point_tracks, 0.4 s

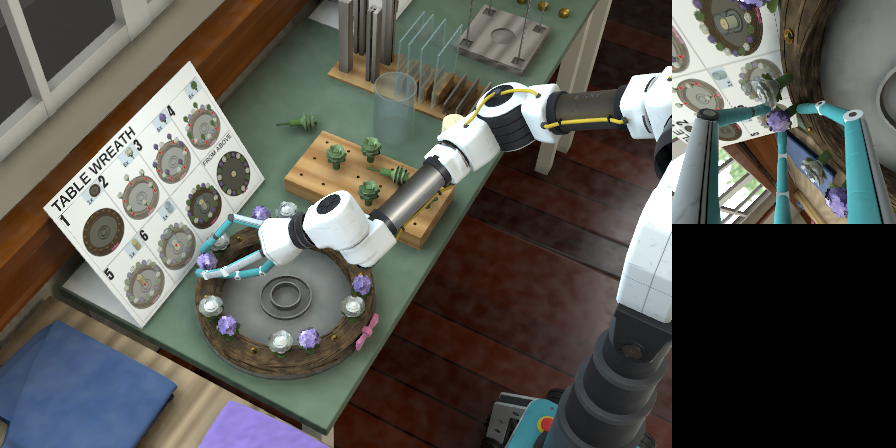R -235 77 1686, -83 29 47, 24 96 -17, 44, tips 0 -30 198, 25 14 198, -24 10 199. Base. Camera 2229, -1 -62 -78
0: (259.0, 246.5, 1.629)
1: (203.8, 248.2, 1.692)
2: (211.4, 281.5, 1.681)
3: (0.000, -0.030, 0.198)
4: (0.025, 0.014, 0.198)
5: (-0.024, 0.010, 0.199)
base: (0.000, 0.000, 0.000)

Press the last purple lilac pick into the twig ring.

0: (274.4, 236.3, 1.615)
1: (218.7, 241.1, 1.677)
2: (226.1, 271.4, 1.666)
3: (0.000, -0.026, 0.197)
5: (-0.021, 0.010, 0.198)
